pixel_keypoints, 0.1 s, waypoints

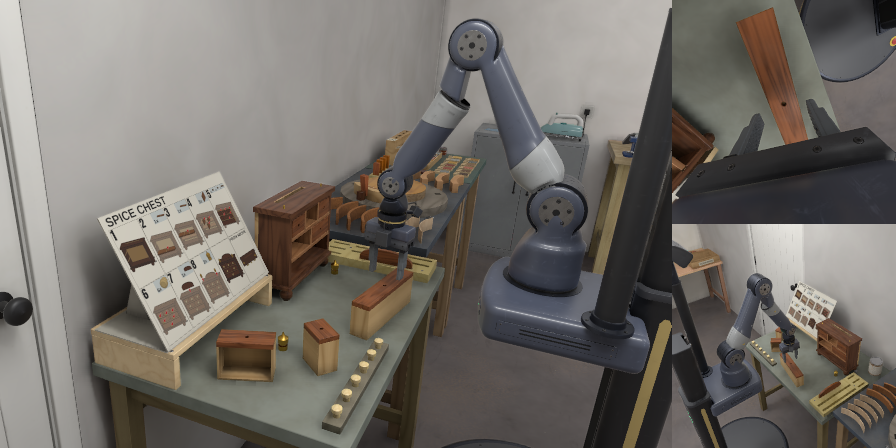R 123 113 1307, -6 94 35, 84 24 -49, 63. Base. Camera 685, 5 -94 -35

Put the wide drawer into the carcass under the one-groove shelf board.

R552523511534583509561596512 B500501500
